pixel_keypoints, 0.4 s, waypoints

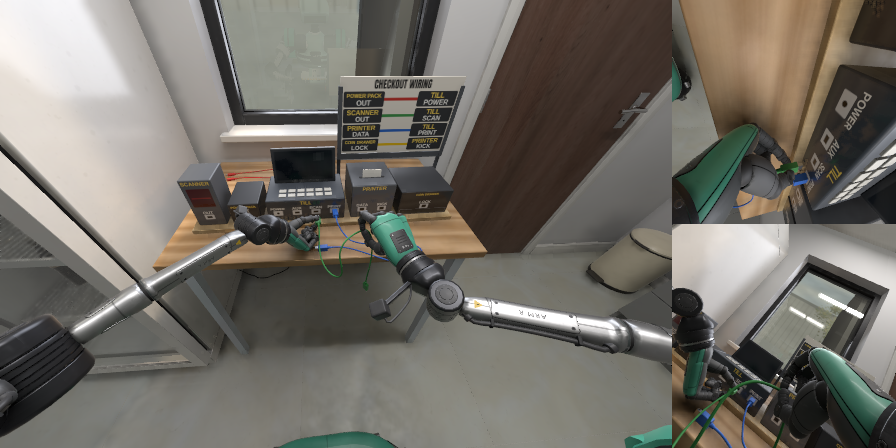R 61 11 512, -37 -9 93, -24 -95 -19, 0, tips 18 39 107, 20 51 108, 7 45 63, -10 43 56, -22 42 51. L -60 -6 663, 66 -47 59, 1 -78 -63, 0, tips 15 -37 124, 17 -57 125, 6 -45 63, -10 -43 55, -22 -42 51. Base. Head -6 34. Camera 1293, 1 -74 -67

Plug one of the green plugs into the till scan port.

Rt501510494i501490493m500500500r500500500l500500500 Lt501490497i501510496m500500500r500501500l501500500 B500500500
